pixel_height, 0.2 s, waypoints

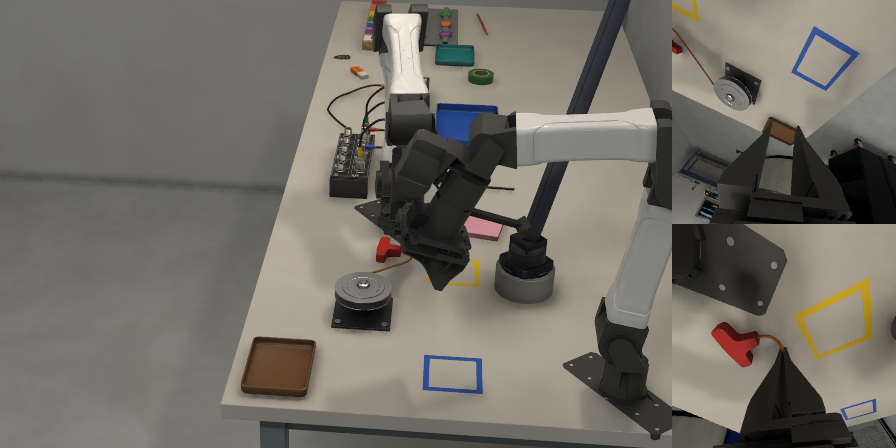R 145 1005 1709, 0 99 -15, 93 -5 -36, 2. L 160 876 1408, -38 91 15, 9 20 -98, 30. Camera 1037, 0 49 87, 100 -1 0

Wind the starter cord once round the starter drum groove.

R412249030501500500498 L438276161
